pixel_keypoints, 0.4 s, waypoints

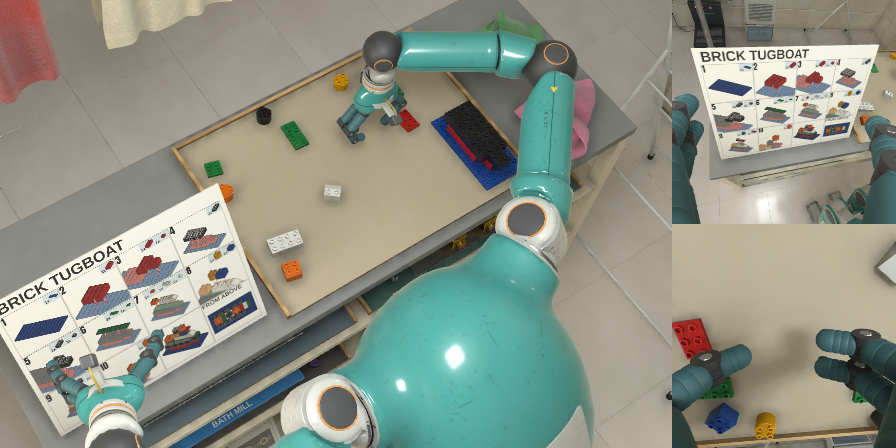R 68 -187 1985, -6 51 86, -85 43 -32, 45, tips 0 -33 133, 12 30 131, -12 30 131. L -322 186 1411, -25 -41 88, 94 -33 11, 126, tips 0 75 145, 12 -74 147, -12 -74 147. Base. Camera 1720, 5 -48 -87

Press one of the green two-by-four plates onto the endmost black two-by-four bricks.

R489294506499341505474359506t500501497i500499500m500499500 L276768500321669500222723500 B500500500
